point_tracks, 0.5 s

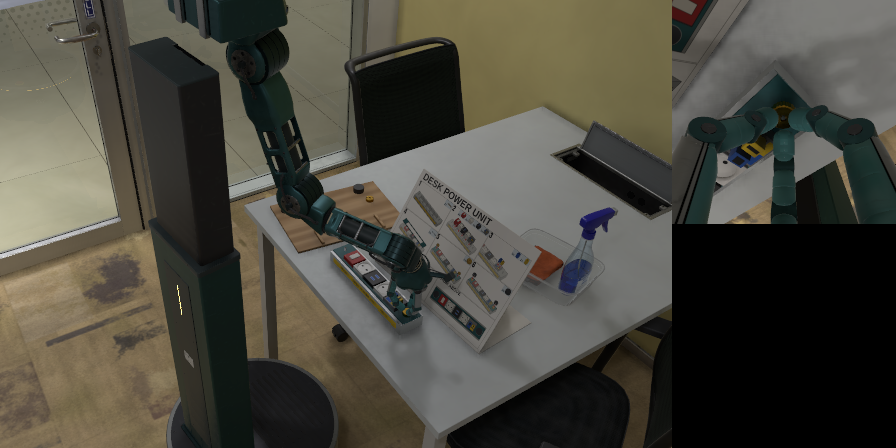R 181 209 1769, -3 78 62, -65 46 -61, 11, tips 0 -15 153, 12 7 153, -11 6 152. Base. Camera 1323, 2 -78 -62
0: (411.1, 270.3, 1.695)
1: (410.1, 302.3, 1.779)
2: (402.9, 308.8, 1.760)
3: (0.000, -0.015, 0.153)
4: (0.012, 0.007, 0.153)
5: (-0.011, 0.006, 0.152)
base: (0.000, 0.000, 0.000)

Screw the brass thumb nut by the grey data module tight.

0: (411.1, 270.1, 1.694)
1: (408.8, 303.2, 1.775)
2: (404.2, 307.4, 1.763)
3: (0.000, -0.003, 0.148)
4: (-0.001, 0.000, 0.146)
5: (0.001, 0.000, 0.146)
